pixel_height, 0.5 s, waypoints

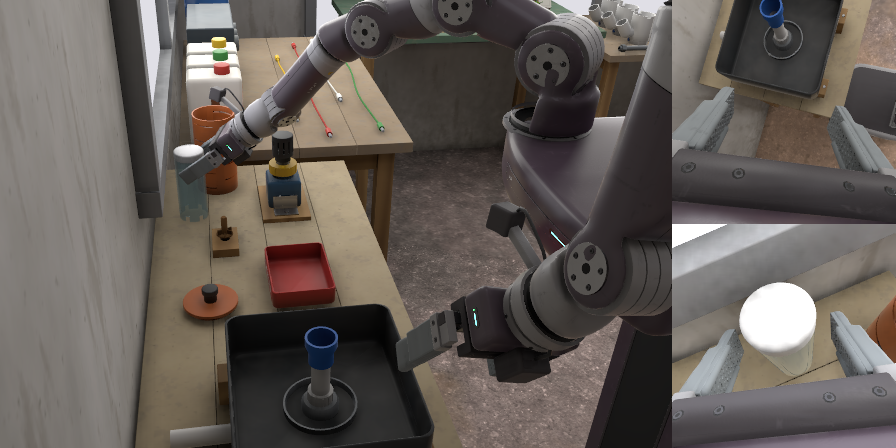R -268 631 1270, -79 61 7, 9 0 100, 88. L 127 461 521, -39 79 47, 92 29 27, 94. Base. Camera 729, 1 51 86, 100 -2 0

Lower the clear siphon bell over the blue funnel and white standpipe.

R191167091500501500500 L453356268 B500500500
